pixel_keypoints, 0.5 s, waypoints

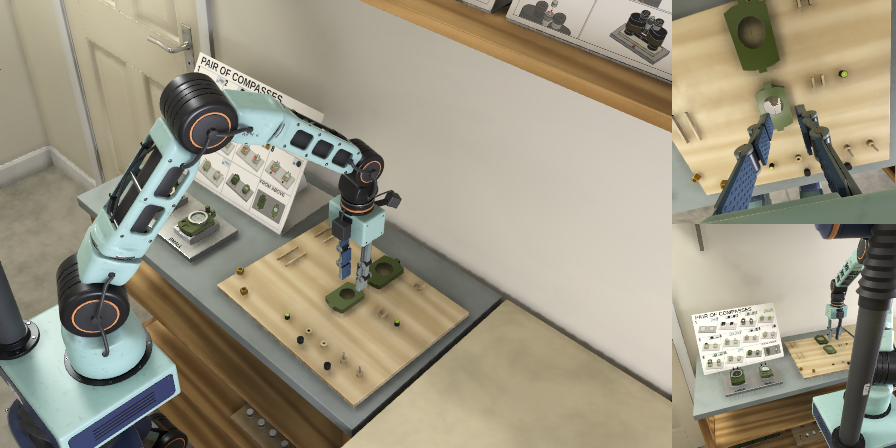R 35 103 1492, -3 76 65, 70 48 -53, 34. Base. Camera 1147, 2 -76 -65

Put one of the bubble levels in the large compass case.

R565545476550602477571622477 B500500500
